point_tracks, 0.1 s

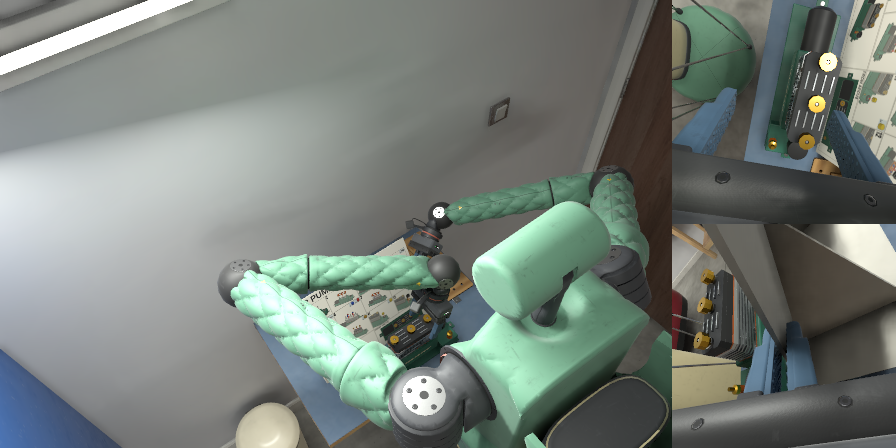R 245 156 1774, -47 88 -2, -43 -20 88, 7. L 242 275 1521, -13 74 66, -53 -62 58, 79. Base. Camera 1636, -10 -64 -76
0: (427.9, 238.3, 1.777)
1: (412.9, 272.2, 1.763)
2: (408.3, 269.9, 1.786)
10: (433.1, 293.7, 1.442)
11: (411.3, 309.3, 1.550)
12: (433.6, 335.1, 1.492)
base: (0.000, 0.000, 0.000)

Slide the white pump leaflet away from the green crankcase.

0: (427.8, 238.2, 1.778)
1: (412.6, 272.0, 1.764)
2: (408.5, 269.9, 1.785)
10: (433.0, 293.8, 1.442)
11: (411.3, 309.3, 1.550)
12: (433.6, 335.2, 1.492)
